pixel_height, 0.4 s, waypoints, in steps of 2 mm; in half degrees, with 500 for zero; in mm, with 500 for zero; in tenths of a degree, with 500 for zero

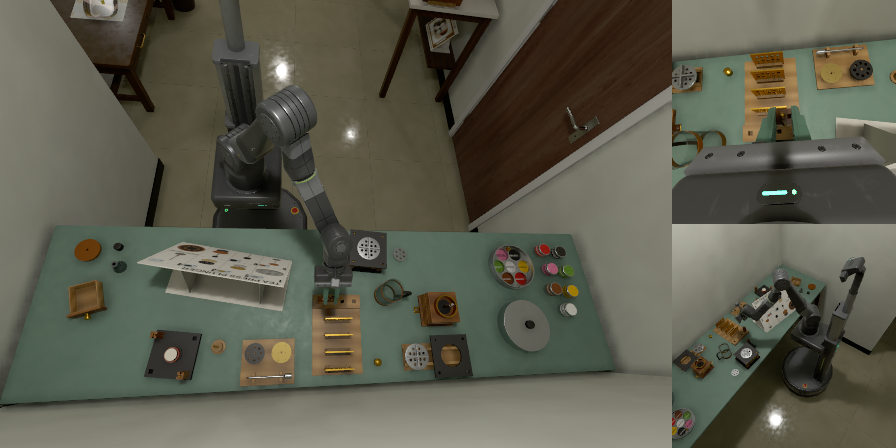R 126 996 146, 2 80 -61, -100 0 -4, 19. Base. Camera 2003, 13 92 37, 99 -14 0

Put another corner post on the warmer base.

R309312528503484501481 B500500500
